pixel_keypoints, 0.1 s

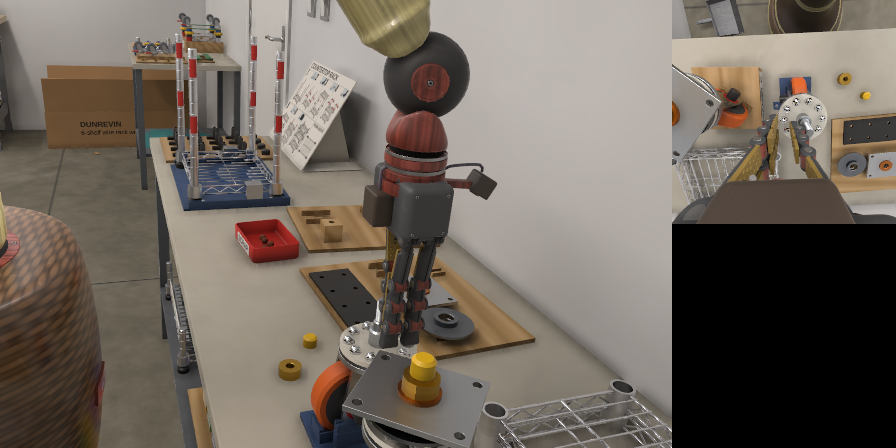R 67 113 696, -7 92 38, -32 -38 87, 18. Base. Camera 542, 7 -92 -38

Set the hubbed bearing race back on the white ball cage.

R574458480567619481554595482 B500500500
